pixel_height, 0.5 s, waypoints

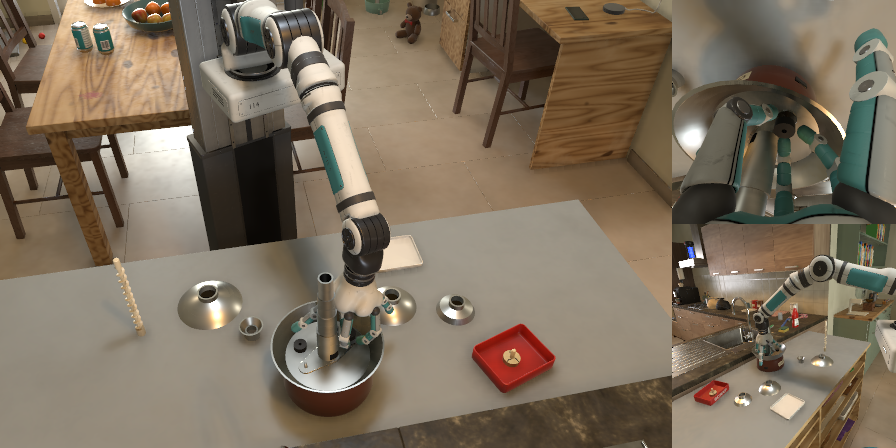R 23 984 764, -11 99 -10, 35 -6 -94, 35, tips 0 -26 146, 104 -34 137, 15 20 147, -15 21 147, -103 -34 137. Base. Camera 1096, 0 67 74, 100 0 0

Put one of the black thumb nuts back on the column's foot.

R348329121499500499501t500500500i508497493m501500500r500500500l490497492 B500500500
